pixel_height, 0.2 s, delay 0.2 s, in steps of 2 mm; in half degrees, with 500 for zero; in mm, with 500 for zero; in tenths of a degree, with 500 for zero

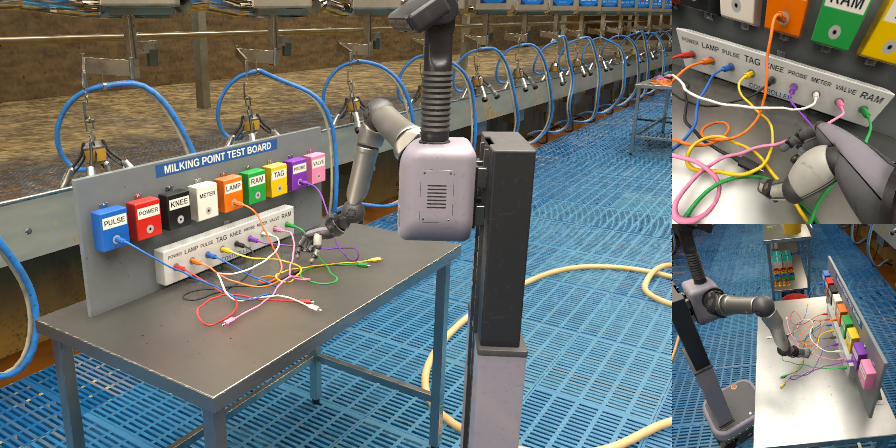R -96 688 1875, -38 83 -40, -73 0 69, 28, tips 12 11 104, 13 68 106, 6 37 63, -9 33 55. Base. Camera 1530, 0 30 95, 100 0 0

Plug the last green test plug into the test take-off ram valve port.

R299261417501497499485t500510499i500490499m500500499r500500500 B500500500
